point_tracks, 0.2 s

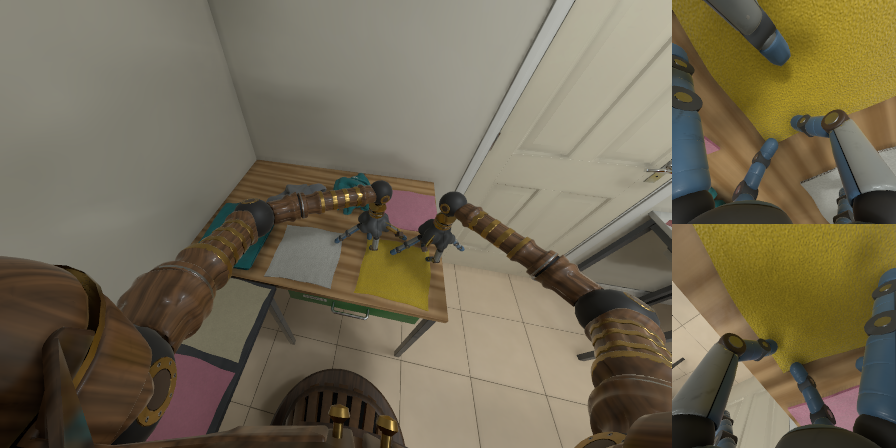R 379 120 939, 0 65 76, -6 -76 65, 34, tips 0 -27 178, 145 0 159, 0 27 179, -145 0 159. L 151 77 977, 0 65 76, 6 75 -65, 34, tips 0 27 179, 145 0 158, 0 -26 179, -146 0 157. Base. Head 11 49. Camera 1593, 0 -65 -76
0: (435.0, 233.9, 0.848)
1: (427.5, 257.0, 0.921)
2: (423.3, 246.3, 0.956)
3: (0.000, -0.027, 0.178)
4: (0.145, 0.000, 0.159)
5: (0.000, 0.027, 0.179)
6: (-0.145, 0.000, 0.159)
10: (373.2, 222.7, 0.887)
11: (370.6, 245.7, 0.960)
12: (368.6, 235.8, 0.995)
13: (0.000, 0.027, 0.179)
14: (0.145, 0.000, 0.158)
15: (0.000, -0.026, 0.179)
16: (-0.146, 0.000, 0.157)
base: (0.000, 0.000, 0.000)
head: (0.184, 0.855)

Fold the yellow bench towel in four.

0: (434.7, 234.3, 0.851)
1: (427.2, 257.4, 0.924)
2: (423.0, 246.6, 0.959)
4: (0.147, 0.000, 0.157)
6: (-0.147, 0.000, 0.157)
10: (373.1, 223.2, 0.889)
11: (370.5, 246.2, 0.962)
12: (368.6, 236.2, 0.997)
14: (0.146, 0.000, 0.158)
15: (0.000, -0.027, 0.179)
16: (-0.146, 0.000, 0.158)
